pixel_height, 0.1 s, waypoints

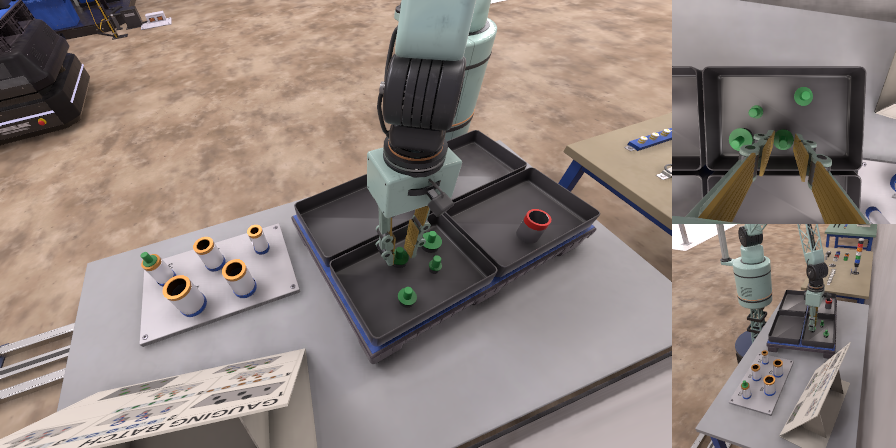R 93 539 375, 0 100 0, -94 0 -33, 39. Base. Camera 666, -6 77 64, 100 7 0

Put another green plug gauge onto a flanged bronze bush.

R399248128500500499461 B500500500
